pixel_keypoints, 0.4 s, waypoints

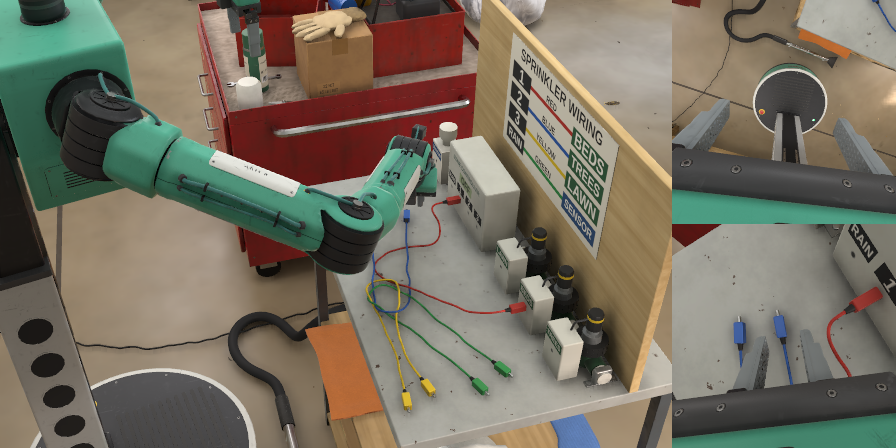R 156 -51 1811, 9 37 92, 99 4 -12, 34. L -185 -377 1729, 4 78 62, 41 56 -72, 110. Base. Camera 1167, -4 -78 -62

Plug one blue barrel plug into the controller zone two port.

R568429510555464510581465511 L402142500419242500398204500 B500500500
